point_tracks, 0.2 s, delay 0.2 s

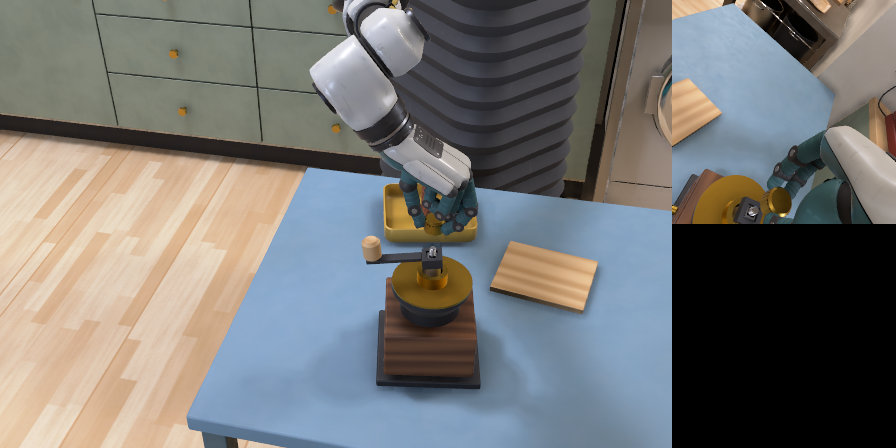R 124 -6 1093, 2 79 61, 98 10 -17, 17, tips 14 29 124, 25 60 126, 6 61 125, -11 43 56, -22 42 51. Base. Camera 902, -3 -79 -61
0: (439.7, 136.0, 1.020)
1: (419.8, 216.5, 1.097)
2: (449.9, 219.6, 1.090)
3: (0.014, 0.029, 0.124)
4: (0.025, 0.060, 0.126)
5: (0.006, 0.061, 0.125)
6: (-0.011, 0.043, 0.056)
7: (-0.022, 0.042, 0.051)
base: (0.000, 0.000, 0.000)

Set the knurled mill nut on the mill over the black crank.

0: (438.3, 156.9, 1.037)
1: (424.6, 235.2, 1.113)
2: (442.5, 237.1, 1.109)
3: (0.017, 0.044, 0.120)
4: (0.023, 0.052, 0.123)
5: (0.006, 0.056, 0.123)
